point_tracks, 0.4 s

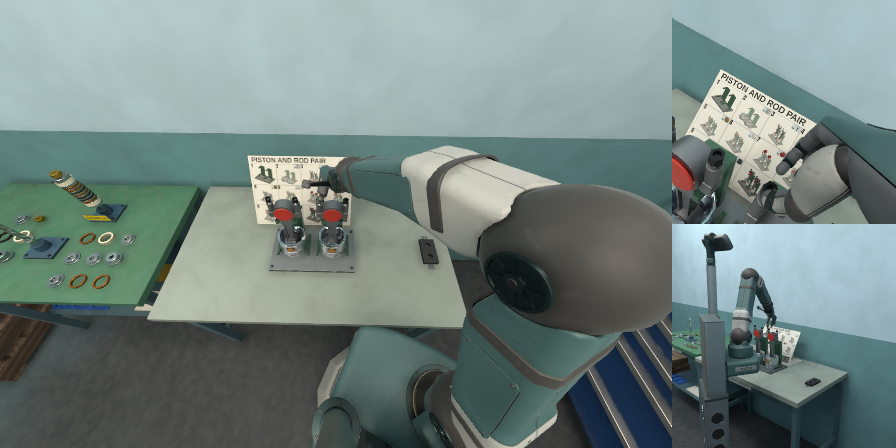R -50 -90 687, -32 53 79, -3 -84 55, 12, tips 15 28 124, 15 66 125, 7 43 74. Base. Head 26 55. Camera 841, 0 -57 -82
0: (330.6, 165.1, 0.593)
1: (318.7, 197.8, 0.678)
2: (318.8, 189.8, 0.696)
3: (0.015, 0.028, 0.124)
4: (0.015, 0.066, 0.125)
5: (0.007, 0.043, 0.074)
base: (0.000, 0.000, 0.000)
head: (0.460, 0.961)

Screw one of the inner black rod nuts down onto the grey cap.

0: (330.6, 157.6, 0.571)
1: (325.4, 193.9, 0.659)
2: (323.6, 186.0, 0.676)
4: (0.015, 0.065, 0.125)
